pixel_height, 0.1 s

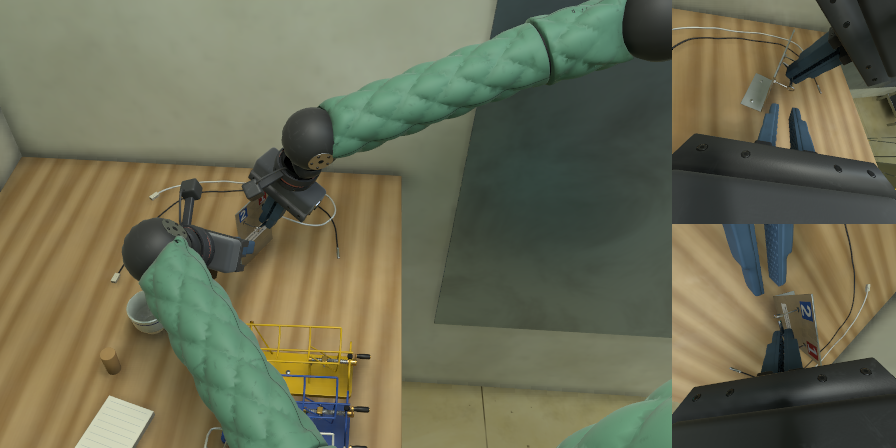R -106 792 764, -37 92 13, -77 -38 52, 4. L -147 789 700, 39 66 64, 90 -13 -42, 16. Camera 891, 0 73 69, 100 -1 0

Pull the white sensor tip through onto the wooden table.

R267217101501500500496 L242243102
